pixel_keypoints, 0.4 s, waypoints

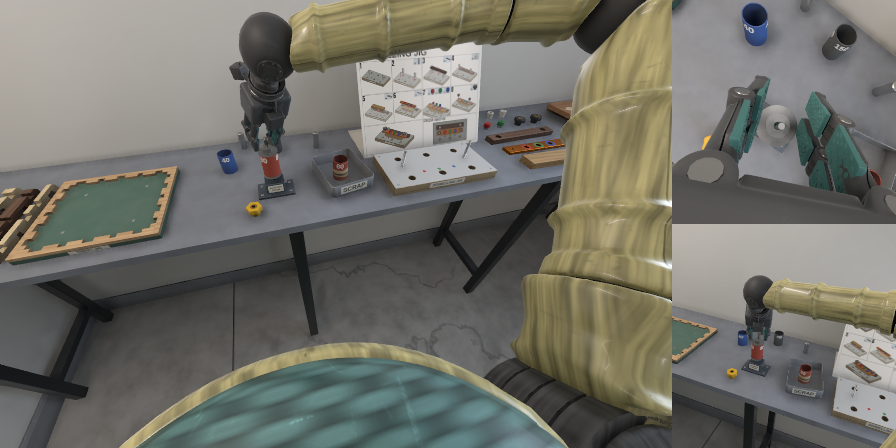R -173 -210 588, -31 24 92, 82 -42 39, 40. Camera 454, 0 -68 -74

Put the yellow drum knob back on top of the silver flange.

R415281408405360419429339429
